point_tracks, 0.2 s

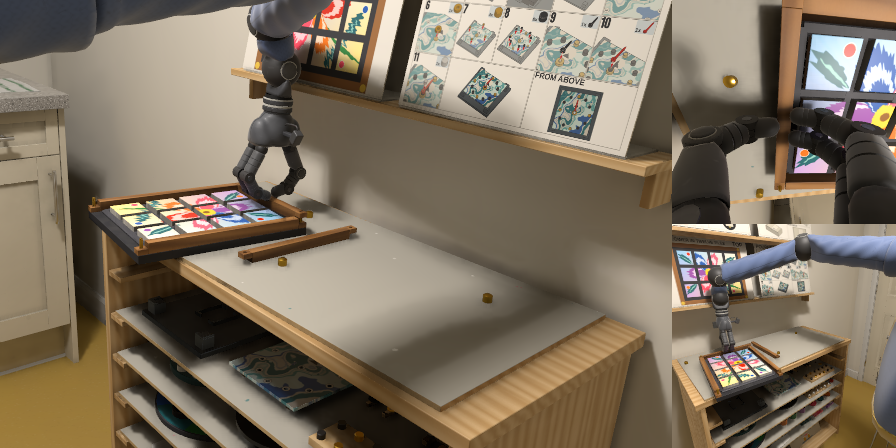R -139 -56 1482, -12 95 30, -81 8 -58, 11, tips 0 -17 158, 15 16 160, -15 16 160. Base. Camera 493, 7 -94 -33
0: (273.3, 138.8, 1.446)
1: (274.1, 195.3, 1.491)
2: (261.4, 196.2, 1.473)
3: (0.000, -0.017, 0.158)
4: (0.015, 0.016, 0.160)
5: (-0.015, 0.016, 0.160)
base: (0.000, 0.000, 0.000)

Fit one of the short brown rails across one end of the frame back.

0: (273.0, 138.7, 1.448)
1: (271.7, 195.2, 1.490)
2: (263.3, 195.8, 1.478)
3: (0.000, -0.009, 0.153)
4: (0.015, 0.008, 0.157)
5: (-0.015, 0.007, 0.155)
